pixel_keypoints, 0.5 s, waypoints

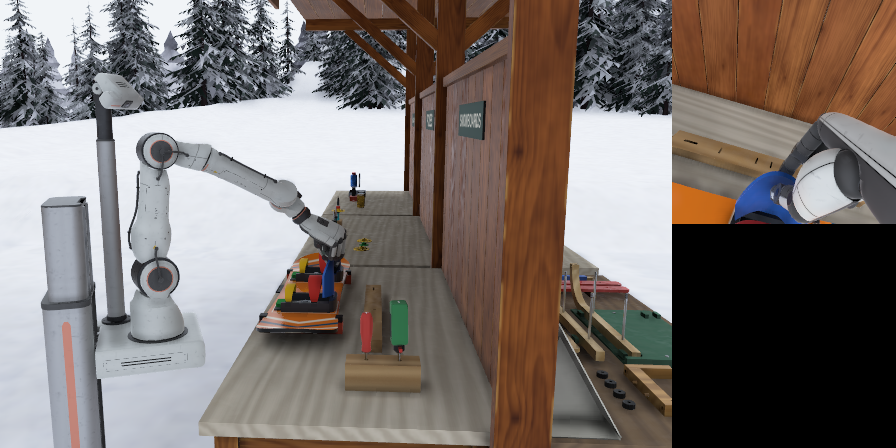R -11 126 2033, 8 86 49, 98 2 -20, 0, tips 21 56 176, 24 77 179, 9 64 89, -14 61 80, -31 60 73. Base. Camera 677, 0 -99 -17

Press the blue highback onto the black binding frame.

R493523502493568502499569502t505539481i508458477m500500500r499500499l501499501 B500500500
